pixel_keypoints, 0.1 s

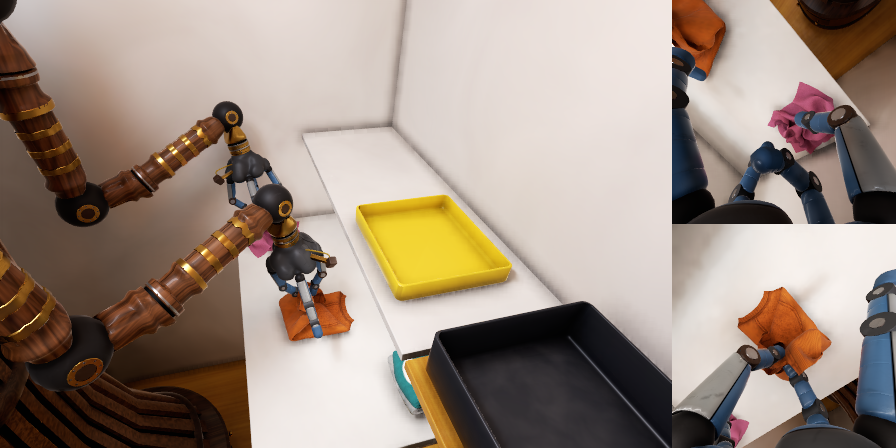R -74 171 953, 20 76 62, -95 31 -8, 0, tips 0 -11 180, 142 0 161, 0 8 177, -146 0 158. L -229 -51 1156, 23 86 46, -94 32 -11, 50, tips 0 35 179, 139 0 161, 0 -35 179, 26 0 113. Camera 1615, 3 -81 -59

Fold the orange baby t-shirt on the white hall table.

R467552512481599512474603511t500506497i505500495m500497499r499500499 L412420500414479501436469500t500500501i500500499m500500500r499500500
